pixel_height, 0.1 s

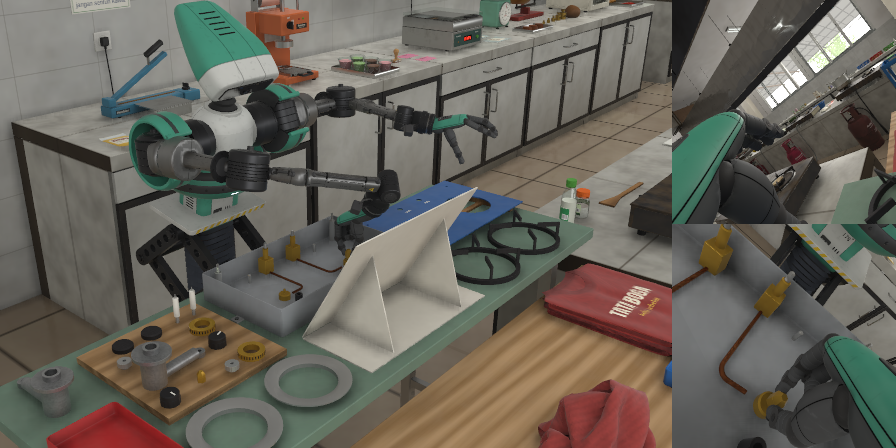R 30 824 1728, 0 100 0, -78 0 63, 3, tips 16 35 124, 16 61 125, 6 45 62, -10 43 56, -22 42 51. L 390 649 2036, 68 71 -19, -68 71 18, 96, tips 15 12 123, 21 -106 124, 4 -106 125, -13 -107 122, -28 -104 102. Base. Camera 872, 0 40 92, 100 0 0

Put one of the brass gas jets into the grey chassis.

R348252045500500500497t502512496i502488496m500500500r500499500l501499501 L476146222i500500500m500500500 B500500500
